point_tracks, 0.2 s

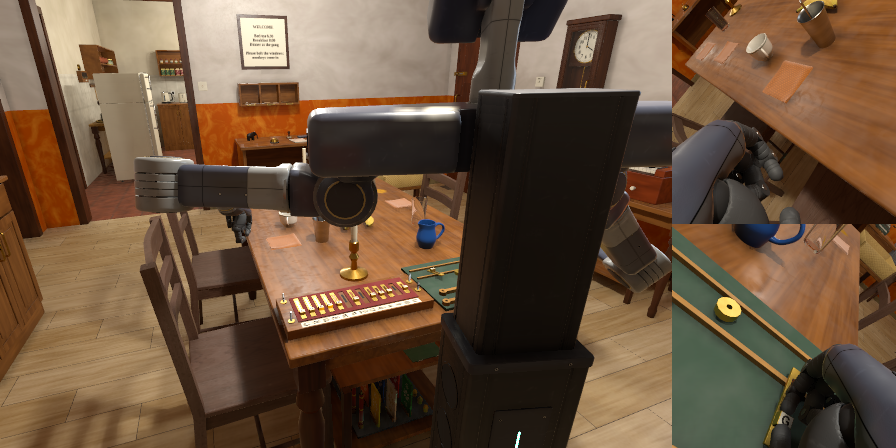R 596 140 1276, -1 91 41, -37 -39 84, 2, tips 18 32 106, 19 56 107, 7 43 74, -10 40 65, -21 39 59. L -266 46 1110, 2 93 36, -8 36 -93, 14, tips 18 -26 107, 17 -67 108, 7 -44 74, -10 -40 66, -21 -39 59. Base. Camera 1375, -1 -93 -36
0: (520.1, 232.7, 1.226)
1: (515.1, 266.5, 1.266)
2: (510.0, 263.3, 1.285)
3: (0.018, 0.032, 0.106)
4: (0.019, 0.056, 0.107)
5: (0.007, 0.043, 0.074)
6: (-0.010, 0.040, 0.065)
7: (-0.021, 0.039, 0.059)
10: (239.3, 199.6, 1.066)
11: (241.9, 241.2, 1.094)
12: (245.5, 236.5, 1.125)
13: (0.018, -0.026, 0.107)
14: (0.017, -0.067, 0.108)
15: (0.007, -0.044, 0.074)
16: (-0.010, -0.040, 0.066)
17: (-0.021, -0.039, 0.059)
base: (0.000, 0.000, 0.000)

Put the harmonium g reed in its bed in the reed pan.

0: (520.0, 233.1, 1.227)
1: (514.8, 266.7, 1.268)
2: (510.2, 263.9, 1.284)
3: (0.018, 0.041, 0.102)
4: (0.021, 0.048, 0.102)
5: (0.007, 0.043, 0.071)
6: (-0.010, 0.040, 0.062)
7: (-0.021, 0.039, 0.056)
10: (239.3, 199.6, 1.066)
11: (242.0, 241.2, 1.094)
12: (245.5, 236.5, 1.125)
14: (0.018, -0.068, 0.107)
